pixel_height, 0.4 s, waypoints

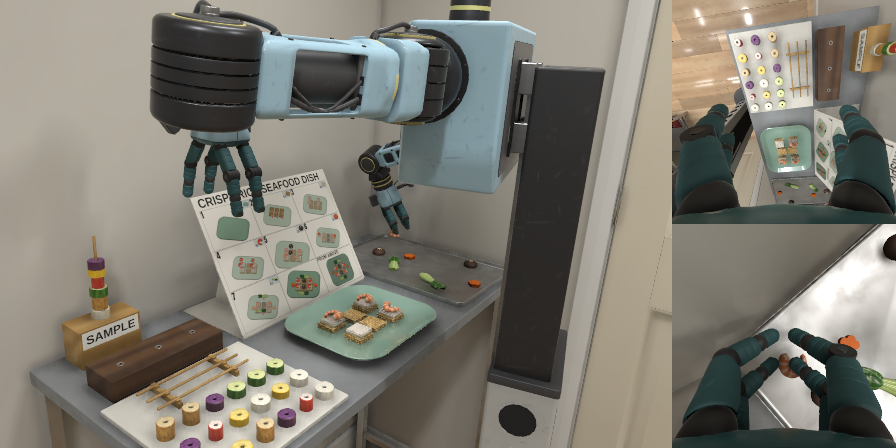R 208 493 1566, 42 91 8, 18 1 -98, 8, tips 19 -12 131, 19 12 131, -19 13 131, -19 -14 131. L -161 215 798, 0 100 0, -70 0 71, 112, tips 19 66 131, 19 -66 131, -19 -66 131, -19 66 131. Base. Camera 560, 1 30 95, 100 -4 0

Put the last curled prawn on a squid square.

R391238079499474500501t500500501i500500500m500497499r500503499 L221195346500500500500 B500500500
